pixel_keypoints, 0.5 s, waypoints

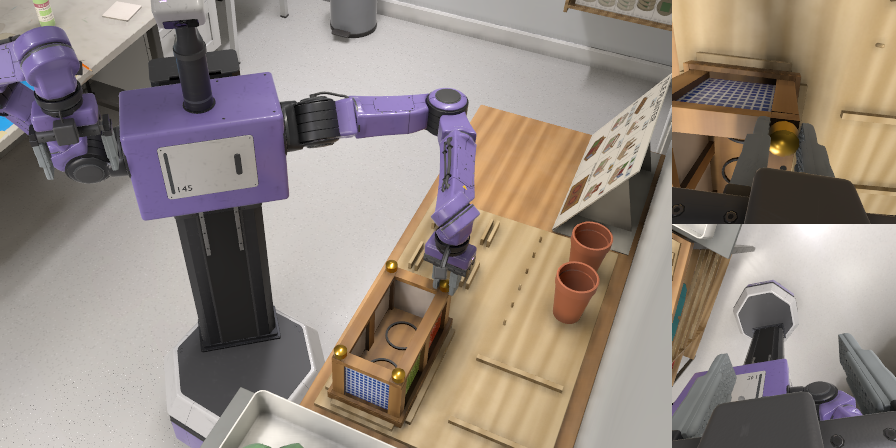R -420 -99 1296, 2 70 72, -98 16 -13, 94. L 233 128 1665, 1 70 72, 86 36 -36, 26. Base. Camera 1454, -1 -70 -72

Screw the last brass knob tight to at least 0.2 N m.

R228323500 L613531499623590502593587496 B500500500
